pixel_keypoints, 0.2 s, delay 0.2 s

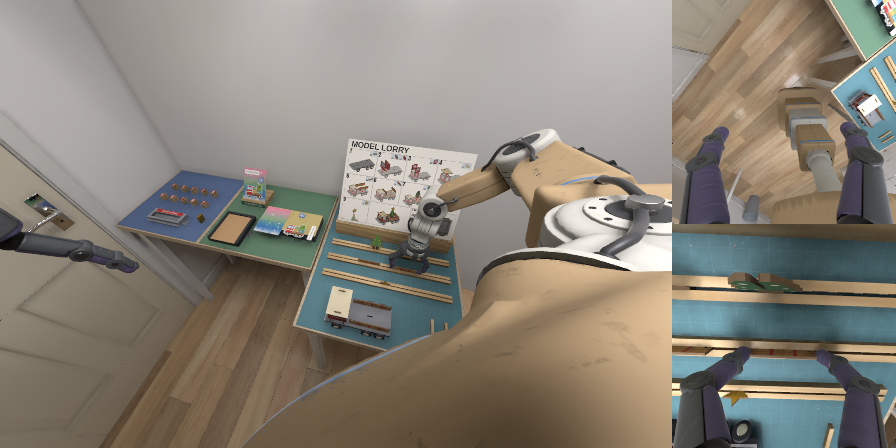R 246 156 787, 0 67 74, 97 19 -16, 75, tips 0 -47 146, 0 44 147. L -345 88 274, 0 67 74, 81 -44 39, 126, tips 0 75 146, 0 -74 147. Base. Head -36 48. Camera 1569, 0 -67 -75

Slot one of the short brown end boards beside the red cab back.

R578527459557555465580564463t500513499i500482498 L112512499290560499139661500 B500500500 E500500
